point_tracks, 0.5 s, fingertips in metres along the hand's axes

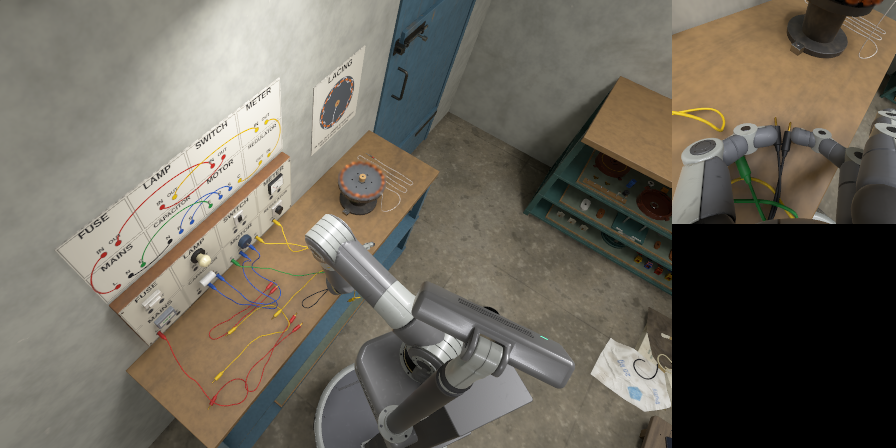R 21 112 1740, 1 -28 96, 100 -4 -2, 15, tips 0 -20 157, 30 120 161, 0 18 160, -30 122 159. Base. Camera 2381, 7 -53 -85
0: (340.2, 262.6, 1.625)
1: (335.8, 251.5, 1.740)
2: (344.7, 251.2, 1.739)
3 thumb: (0.000, -0.020, 0.157)
4 index: (0.030, 0.120, 0.161)
5 middle: (0.000, 0.018, 0.160)
6 ring: (-0.030, 0.122, 0.159)
base: (0.000, 0.000, 0.000)

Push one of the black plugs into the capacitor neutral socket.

0: (345.8, 269.9, 1.614)
1: (338.9, 256.6, 1.726)
2: (348.3, 255.9, 1.727)
3 thumb: (0.000, -0.021, 0.157)
4 index: (0.030, 0.124, 0.157)
5 middle: (0.000, 0.019, 0.160)
6 ring: (-0.030, 0.126, 0.156)
